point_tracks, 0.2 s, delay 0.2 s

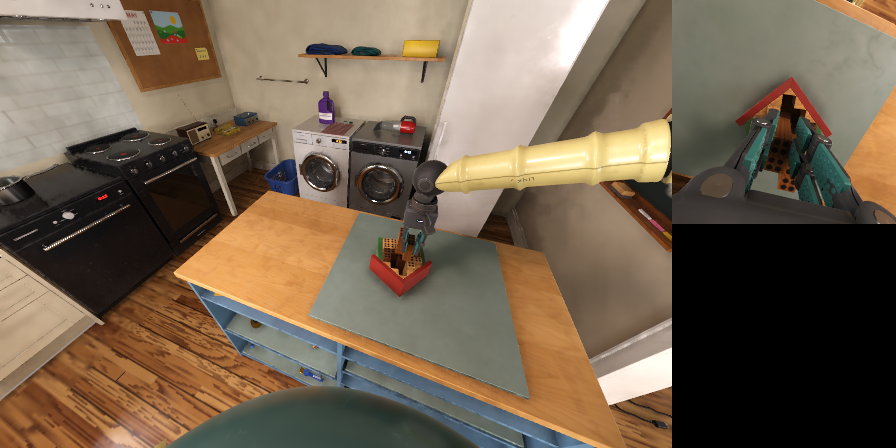R 234 64 697, 0 76 65, -95 -19 23, 24. Base. Camera 699, 0 -76 -65
0: (419.4, 213.1, 0.619)
1: (417.4, 245.0, 0.692)
2: (402.8, 241.9, 0.702)
base: (0.000, 0.000, 0.000)

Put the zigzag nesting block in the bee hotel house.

0: (418.9, 223.8, 0.594)
1: (412.5, 254.7, 0.670)
2: (405.7, 253.9, 0.672)
